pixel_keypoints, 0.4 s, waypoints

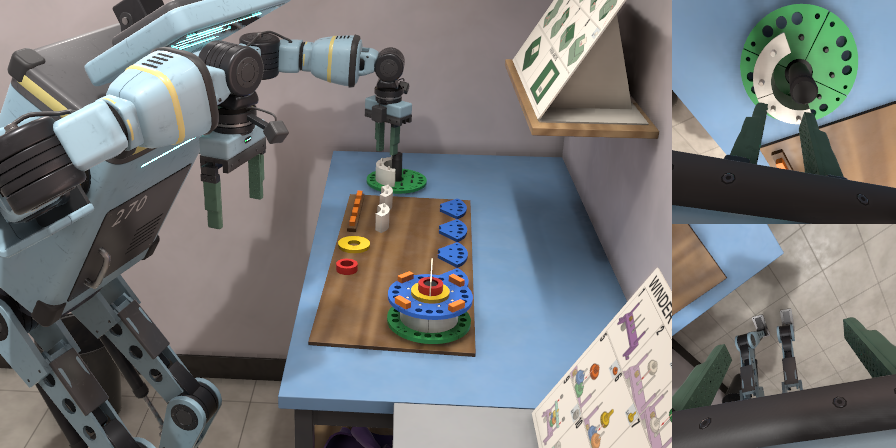R -149 -29 1320, 0 91 42, -41 38 -83, 110. L 125 -188 2173, -1 91 42, 74 29 -61, 33. Base. Camera 841, 0 -91 -42

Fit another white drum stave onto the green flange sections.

R397356500421448500377494500 L553341451562416457540412448 B500500500
